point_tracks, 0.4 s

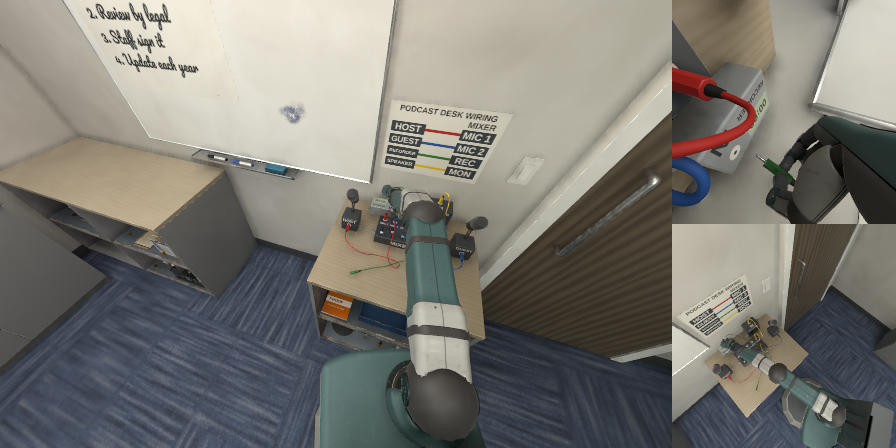R 299 -151 1114, 64 -3 77, -66 -53 53, 0, tips 19 36 106, 19 55 108, 6 45 62. Base. Camera 844, 0 -68 -74
0: (383.8, 190.7, 1.021)
1: (396.7, 193.5, 1.108)
2: (393.5, 191.7, 1.119)
3: (0.019, 0.036, 0.106)
4: (0.019, 0.055, 0.108)
5: (0.006, 0.045, 0.062)
base: (0.000, 0.000, 0.000)

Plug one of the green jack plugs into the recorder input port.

0: (382.2, 198.9, 1.035)
1: (396.6, 195.9, 1.114)
2: (393.2, 194.2, 1.124)
3: (0.019, 0.043, 0.103)
4: (0.020, 0.049, 0.105)
